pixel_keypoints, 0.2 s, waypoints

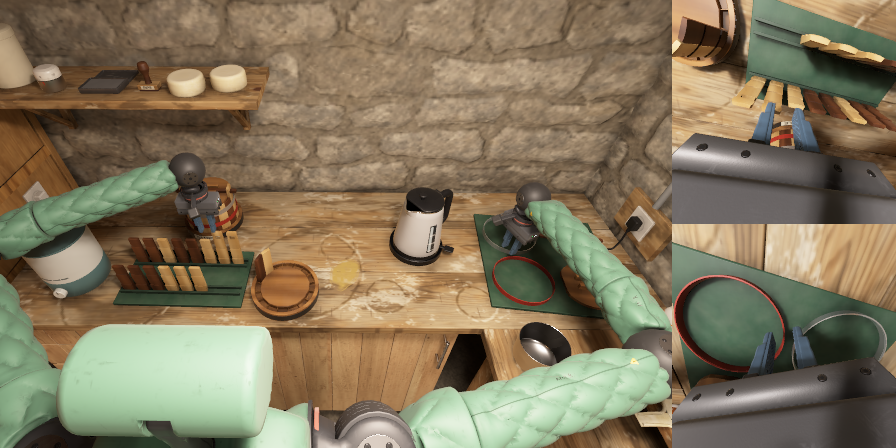R 557 75 1197, 0 71 70, -36 -65 67, 26. L -380 11 1100, 0 72 70, -100 0 0, 25. Base. Camera 1873, 0 -71 -70

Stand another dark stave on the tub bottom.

R684493500 L354456503357505497373499509 B500501500
